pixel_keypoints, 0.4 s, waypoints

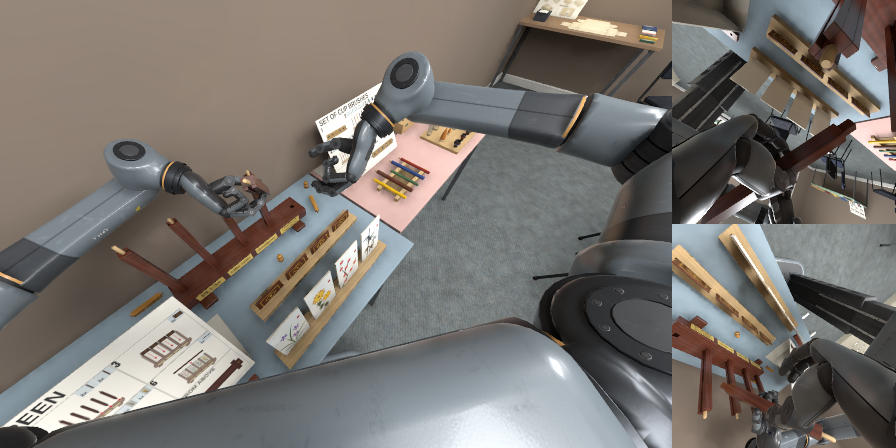R -38 -117 474, -93 8 36, 15 97 18, 46, tips 17 16 124, 26 78 124, 6 78 124, -13 40 67. L -178 -77 507, 90 -32 29, -29 -94 -15, 15, tips 17 -32 123, 25 -64 124, 6 -63 124, -14 -42 56. Base. Head -12 55. Camera 721, 0 -57 -82

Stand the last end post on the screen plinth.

R537402501480395501484437499t500500500i500500500r500500500 L383453551436430548439444543t504469487i498518493m500515493r500500500 B500500500
